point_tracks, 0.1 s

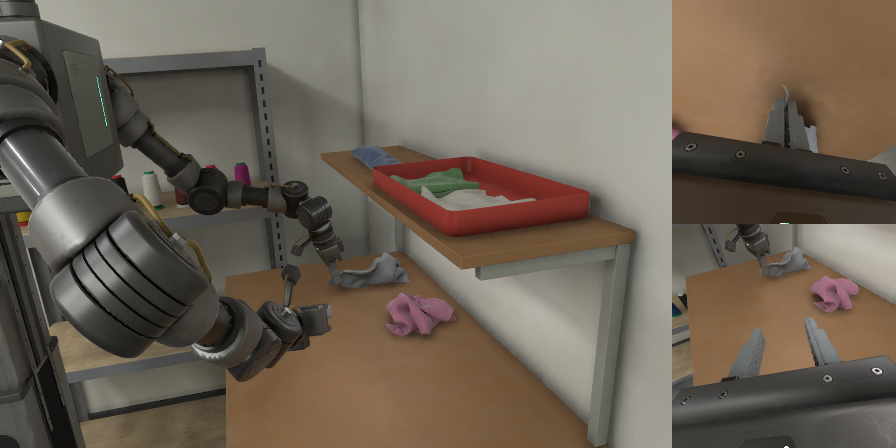R -45 170 906, 25 4 97, 96 -16 -24, 49. L 2 155 1365, 28 89 36, -28 -28 92, 2. Base. Camera 592, -7 -95 -30
0: (289.0, 323.5, 0.790)
1: (293.8, 315.3, 0.914)
2: (328.5, 311.0, 0.897)
10: (323.2, 240.6, 1.322)
11: (334.5, 276.1, 1.375)
12: (336.7, 279.2, 1.355)
base: (0.000, 0.000, 0.000)

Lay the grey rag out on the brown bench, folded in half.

0: (288.7, 323.6, 0.789)
1: (293.6, 315.3, 0.913)
2: (328.4, 311.0, 0.896)
10: (316.6, 236.4, 1.288)
11: (331.1, 271.6, 1.344)
12: (334.1, 274.9, 1.320)
